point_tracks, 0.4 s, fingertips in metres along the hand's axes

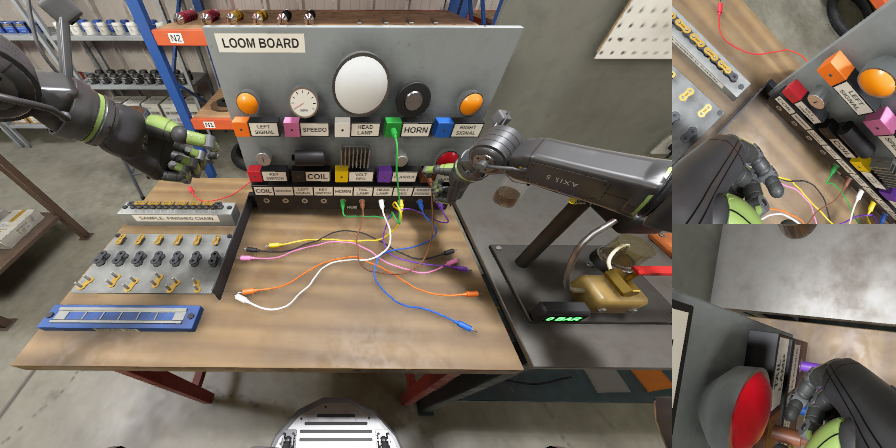R 241 -116 650, -58 -14 80, 65 51 56, 10, tips 17 29 106, 18 65 108, 6 43 74, -10 40 68, -21 39 59. L -186 -112 396, 89 14 44, 45 -8 -89, 10, tips 18 -29 106, 17 -65 108, 7 -44 74, -10 -40 66, -22 -39 59. Base. Head 0 47. Camera 532, 0 -68 -73
0: (473.0, 179.2, 0.554)
1: (423.5, 175.7, 0.641)
2: (428.6, 182.7, 0.658)
3 thumb: (0.017, 0.029, 0.106)
4 index: (0.018, 0.065, 0.108)
5 middle: (0.006, 0.043, 0.074)
6 ring: (-0.010, 0.040, 0.068)
7 little: (-0.021, 0.039, 0.059)
10: (126.4, 130.9, 0.344)
11: (220.4, 150.4, 0.383)
12: (219.8, 156.7, 0.410)
13 thumb: (0.018, -0.029, 0.106)
14 index: (0.017, -0.065, 0.108)
15 middle: (0.007, -0.044, 0.074)
16 ring: (-0.010, -0.040, 0.066)
17 little: (-0.022, -0.039, 0.059)
base: (0.000, 0.000, 0.000)
head: (0.000, 0.822)

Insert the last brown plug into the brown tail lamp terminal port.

0: (485.4, 185.7, 0.521)
1: (429.1, 177.5, 0.600)
2: (439.1, 191.7, 0.633)
3 thumb: (0.014, 0.009, 0.120)
4 index: (0.016, 0.086, 0.122)
5 middle: (0.005, 0.043, 0.075)
6 ring: (-0.010, 0.041, 0.069)
10: (126.9, 131.0, 0.345)
11: (220.6, 150.4, 0.384)
12: (219.9, 156.7, 0.411)
17 little: (-0.021, -0.039, 0.060)
head: (0.002, 0.821)
